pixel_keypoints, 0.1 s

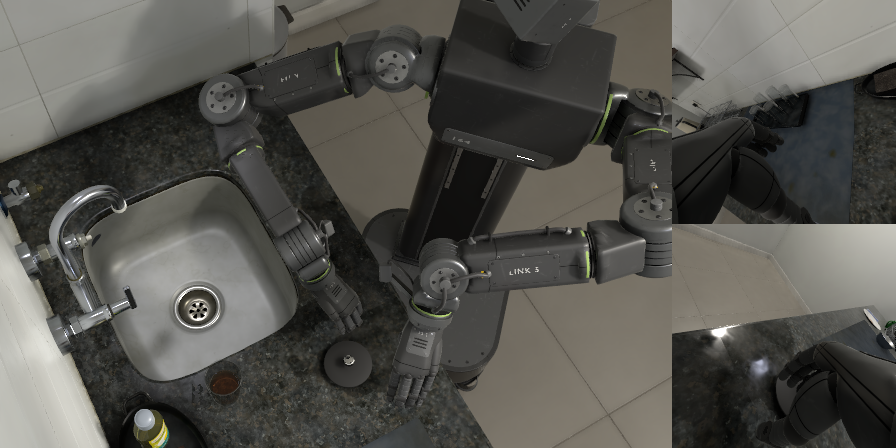R 5 158 1566, -11 42 90, 80 57 -17, 49, tips 13 9 105, 18 70 106, 3 70 105, -10 70 102, -23 72 92. L 100 221 1280, -6 45 89, 27 -85 45, 81, tips 13 10 103, 18 -89 104, 3 -90 105, -11 -90 102, -24 -88 86. Camera 2400, 6 -45 -89

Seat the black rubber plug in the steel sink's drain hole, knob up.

R515614484491629486523664485t500500500i500500500m500500500r500500500l500500500 L575676500572669500556760500
